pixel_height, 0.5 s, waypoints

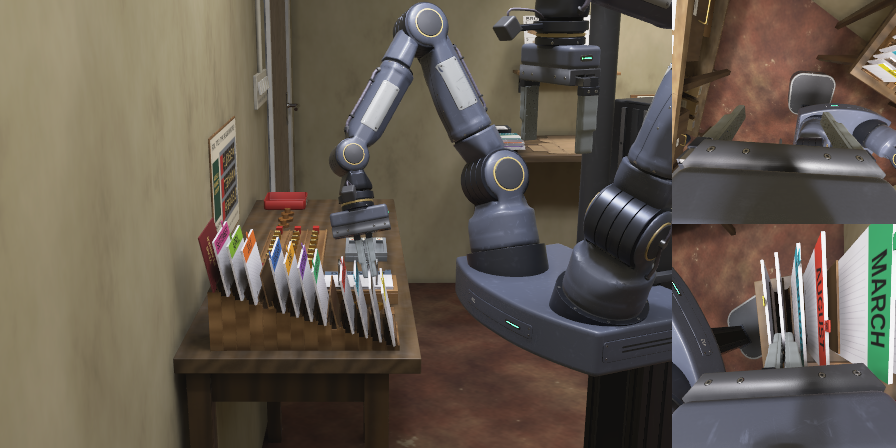R 58 497 1541, 16 92 -34, -98 18 3, 4. L 290 175 1115, 0 100 0, -37 0 93, 110. Base. Camera 619, 0 25 97, 100 1 0

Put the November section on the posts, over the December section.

R366254149492502500496 L554136443500500500500 B500500500
